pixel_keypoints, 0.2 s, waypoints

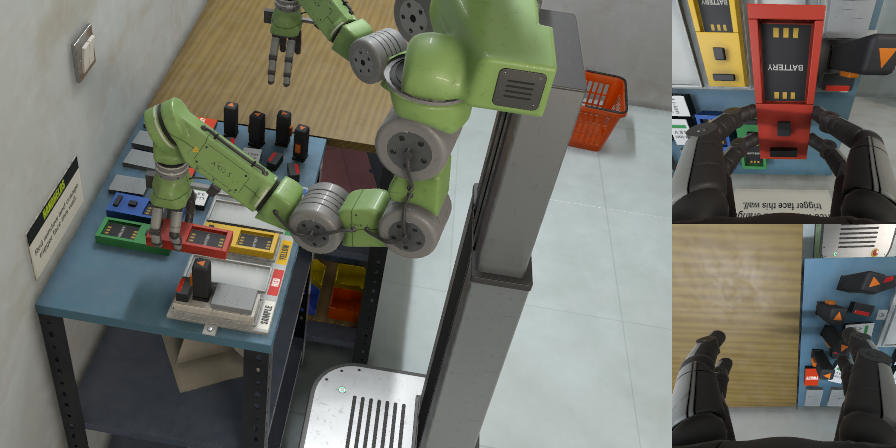R -122 -382 1988, -8 74 67, -14 66 -74, 126, tips 18 -74 147, 18 74 147, -18 74 147, -18 -74 147. L -312 13 1607, -11 73 67, -15 66 -74, 54, tips 18 35 146, 18 -35 146, -18 -35 146, -18 35 146. Base. Camera 1226, 9 -74 -67

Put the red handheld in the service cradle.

R451192500454237500442284500 L363441500360527504368496497t500479495i500531491m500531491r500468490 B500500500
